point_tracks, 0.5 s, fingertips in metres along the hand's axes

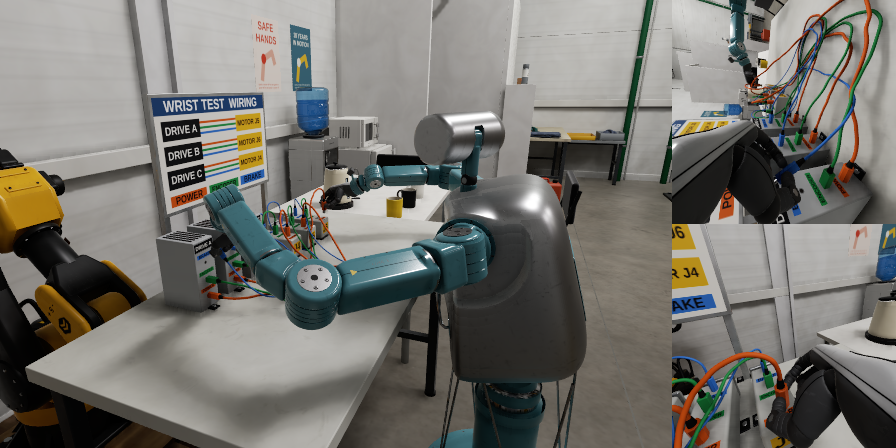R -48 -61 1582, -66 74 -11, -44 -27 85, 5, tips 18 32 107, 19 60 109, 6 44 63. L -285 70 1043, -58 66 48, -40 28 -87, 3, tips 18 -34 107, 18 -58 108, 7 -45 62. Base. Camera 530, -2 -95 -30
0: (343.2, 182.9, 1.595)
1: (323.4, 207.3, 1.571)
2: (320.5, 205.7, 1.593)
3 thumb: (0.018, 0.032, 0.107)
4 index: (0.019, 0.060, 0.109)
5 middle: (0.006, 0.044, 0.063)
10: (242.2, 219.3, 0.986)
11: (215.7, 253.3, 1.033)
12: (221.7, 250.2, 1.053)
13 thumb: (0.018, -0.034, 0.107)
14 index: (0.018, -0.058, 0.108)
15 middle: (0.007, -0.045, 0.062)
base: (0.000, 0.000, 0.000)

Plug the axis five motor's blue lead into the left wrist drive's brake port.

0: (336.3, 187.6, 1.604)
1: (316.3, 212.0, 1.584)
2: (314.1, 210.6, 1.601)
3 thumb: (0.020, 0.050, 0.096)
4 index: (0.022, 0.042, 0.096)
5 middle: (0.007, 0.044, 0.063)
10: (242.1, 219.2, 0.986)
11: (216.0, 253.1, 1.034)
12: (221.3, 250.3, 1.052)
13 thumb: (0.018, -0.043, 0.102)
14 index: (0.020, -0.049, 0.103)
15 middle: (0.007, -0.044, 0.063)
